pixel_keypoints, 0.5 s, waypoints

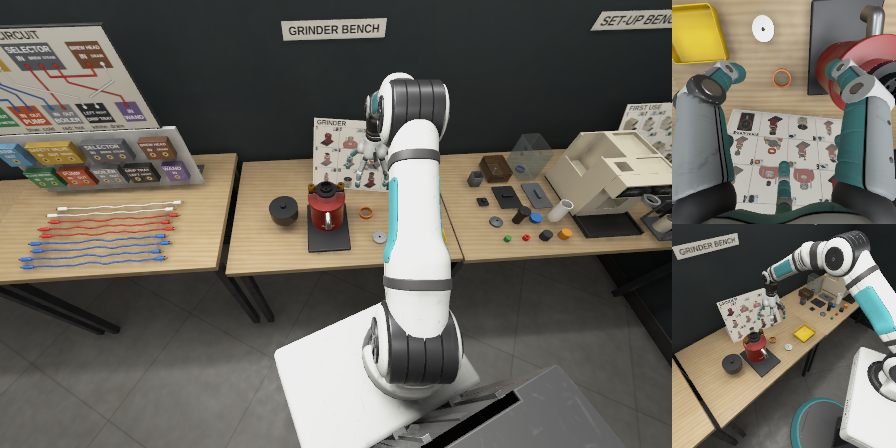R 123 -192 1046, 0 58 82, -60 -66 46, 143, tips 0 -77 147, 77 -25 147, 48 66 147, -47 66 147, -77 -25 147. Base. Camera 1007, 0 -58 -82

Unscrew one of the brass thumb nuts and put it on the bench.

R524378485517438488527401486t500510500i480506500m488483500r512483500l519506500 B500500500
